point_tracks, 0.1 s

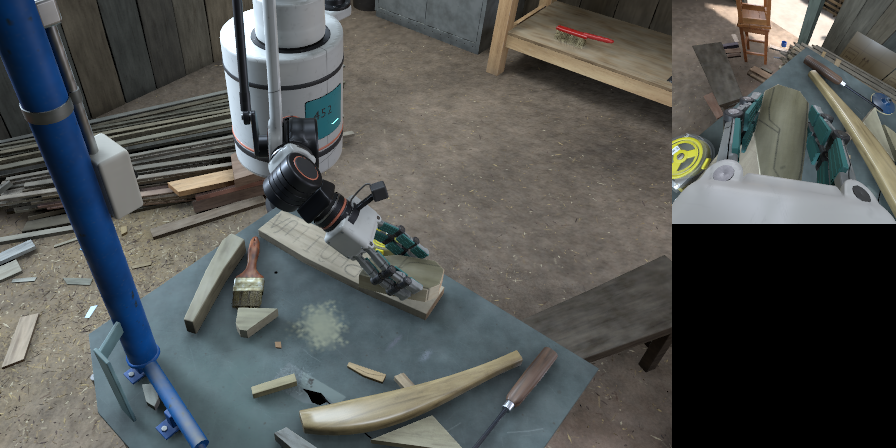R 124 79 1023, 77 57 29, -24 67 -70, 68. Camera 861, 0 -73 -69
0: (354.6, 229.1, 0.988)
1: (411.7, 251.0, 1.054)
2: (403.9, 288.5, 0.992)

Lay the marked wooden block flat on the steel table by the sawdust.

0: (351.2, 229.2, 0.987)
1: (408.4, 253.7, 1.048)
2: (400.5, 287.2, 0.993)
